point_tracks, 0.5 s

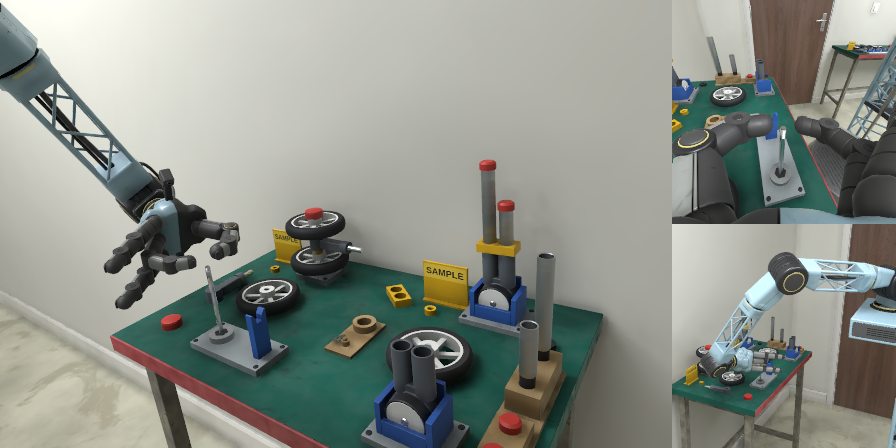R -200 54 723, 61 36 -71, -79 28 -54, 24, tips 0 -25 158, 30 124 157, 0 22 160, -30 123 159. Camera 420, -11 -94 -33
0: (175.0, 229.0, 0.808)
1: (217.3, 253.5, 0.735)
2: (190.3, 262.7, 0.711)
3: (0.000, -0.025, 0.158)
4: (0.030, 0.124, 0.157)
5: (0.000, 0.022, 0.160)
6: (-0.030, 0.123, 0.159)

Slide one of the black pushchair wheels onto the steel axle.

0: (183.1, 192.9, 0.771)
1: (217.8, 252.1, 0.732)
2: (188.9, 259.7, 0.715)
3: (0.000, -0.024, 0.158)
5: (0.000, 0.023, 0.161)
6: (-0.030, 0.126, 0.155)
